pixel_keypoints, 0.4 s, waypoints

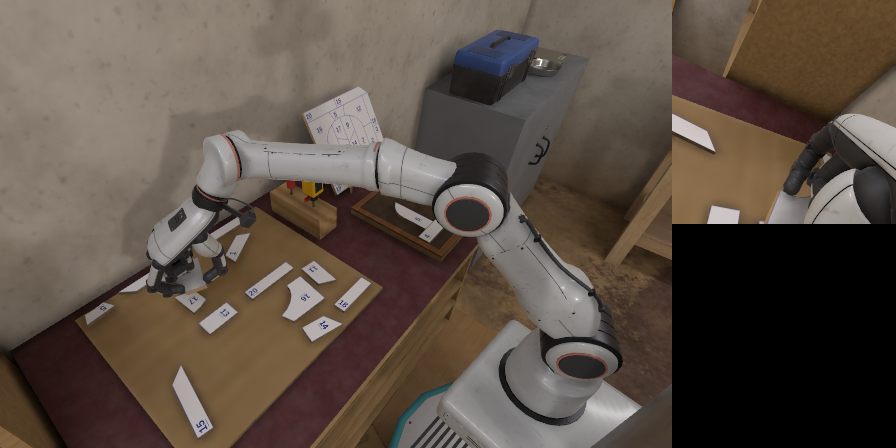R -292 129 801, 1 74 67, -88 33 -35, 22, tips 24 37 155, 25 95 157, 9 64 89, -15 60 80, -31 60 73. Base. Camera 744, 1 -74 -67

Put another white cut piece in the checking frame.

R343531500365588496353595503t501516494i502485494m500500500r500500500l501500500 B498487500
